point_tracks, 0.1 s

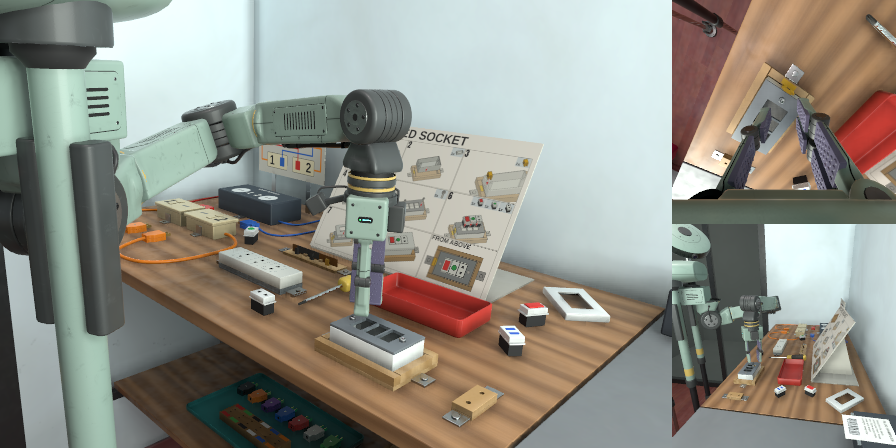R 39 100 801, -5 96 27, 18 -25 95, 33. Base. Camera 384, 4 -96 -27
0: (368.6, 211.5, 0.769)
1: (360.5, 303.0, 0.776)
2: (365.6, 288.7, 0.826)
base: (0.000, 0.000, 0.000)

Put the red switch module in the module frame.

0: (398.4, 200.3, 0.780)
1: (397.1, 293.9, 0.776)
2: (387.1, 274.5, 0.847)
